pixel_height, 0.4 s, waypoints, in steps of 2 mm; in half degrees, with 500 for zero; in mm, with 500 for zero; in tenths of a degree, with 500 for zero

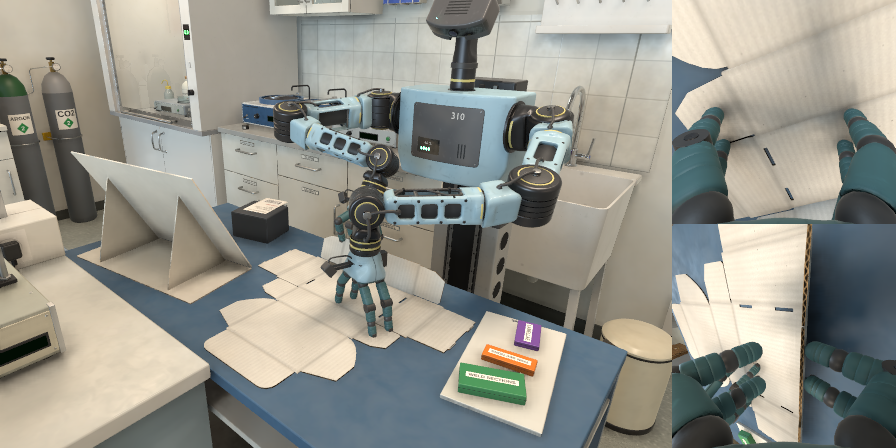R 40 467 995, -33 87 -38, 59 50 64, 34, tips 19 -25 110, 19 25 109, -19 26 111, -19 -25 110. L 56 513 801, -1 100 0, -48 0 88, 112, tips 19 66 131, 19 -67 131, -19 -66 130, -19 67 131. Base. Camera 1407, 0 38 93, 100 -1 0

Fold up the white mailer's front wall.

R348233486497537461501t500501500i500500500m500499499r500500501 L362314441500500499490t499499501i500506501m500507503r500495502 B500500500
